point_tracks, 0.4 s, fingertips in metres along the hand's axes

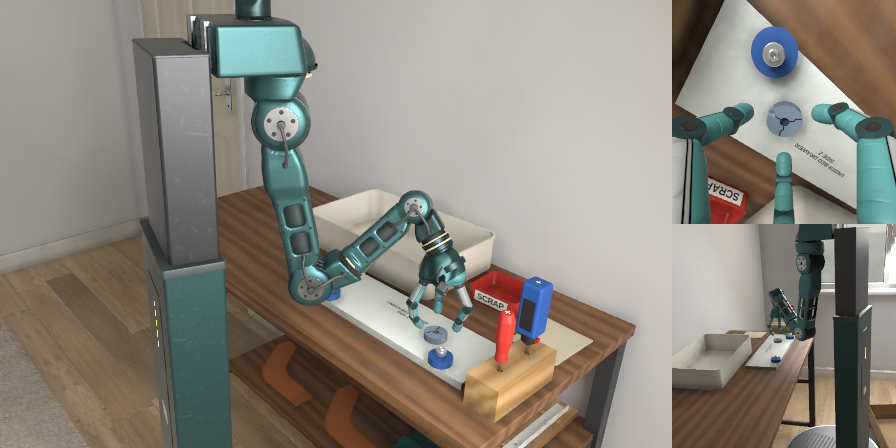R 212 195 1272, -1 92 40, -77 -26 58, 67, tips 0 -44 153, 35 20 153, -35 20 153. Base. Camera 1548, 1 -91 -41
0: (441.3, 265.6, 1.224)
1: (455.3, 324.1, 1.247)
2: (418.9, 309.4, 1.297)
3 thumb: (0.000, -0.044, 0.153)
4 index: (0.035, 0.020, 0.153)
5 middle: (-0.035, 0.020, 0.153)
base: (0.000, 0.000, 0.000)

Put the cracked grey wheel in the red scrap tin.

0: (440.7, 263.7, 1.233)
1: (453.4, 321.3, 1.258)
2: (419.6, 307.8, 1.305)
3 thumb: (0.000, -0.042, 0.152)
4 index: (0.034, 0.020, 0.153)
5 middle: (-0.034, 0.020, 0.153)
